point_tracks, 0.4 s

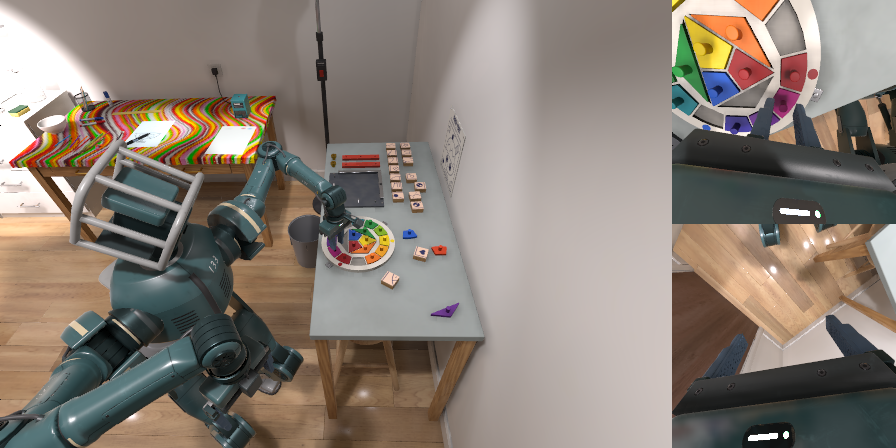R -166 320 663, 4 71 70, 53 -61 59, 110. L 3 67 1224, 4 72 70, -68 53 -51, 28. Base. Camera 967, -4 -71 -70
0: (230.9, 365.1, 0.579)
1: (222.3, 425.2, 0.624)
2: (268.9, 363.3, 0.701)
10: (334.4, 217.2, 1.141)
11: (331.2, 246.1, 1.212)
12: (340.5, 238.4, 1.237)
base: (0.000, 0.000, 0.000)

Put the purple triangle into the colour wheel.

0: (231.1, 365.2, 0.579)
1: (222.4, 425.3, 0.624)
2: (269.0, 363.4, 0.701)
10: (356.3, 226.6, 1.100)
11: (353.6, 257.0, 1.168)
12: (361.2, 247.9, 1.196)
